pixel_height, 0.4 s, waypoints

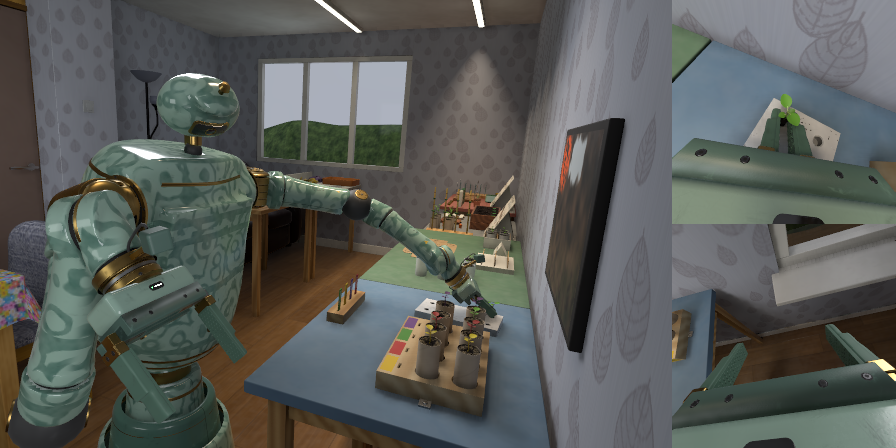R -132 260 411, 66 70 -26, -37 1 -93, 110. L 469 465 1124, 74 65 -14, -20 1 -98, 11. Base. Camera 502, 1 20 98, 100 -5 0

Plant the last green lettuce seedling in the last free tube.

R201375242500500500500 L490293094499500501499 B500499500
